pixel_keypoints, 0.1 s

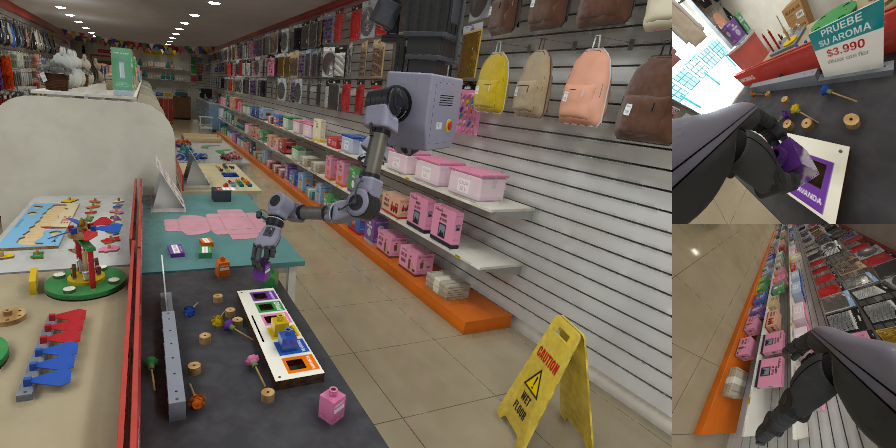R 255 -316 2594, 48 78 41, -4 -44 90, 96, tips 15 -12 123, 26 105 124, 5 106 125, -16 106 122, -40 102 103. L -260 141 1558, -8 96 28, 32 -25 91, 39, tips 14 -19 124, 23 -73 125, 5 -73 125, -12 -43 56, -28 -40 51. Base. Camera 745, 8 -96 -28

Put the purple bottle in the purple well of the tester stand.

R533392500544423500541413500 L426510500428555495422562504t502481496i499509498m500510497r500500500l500500500 B491478480
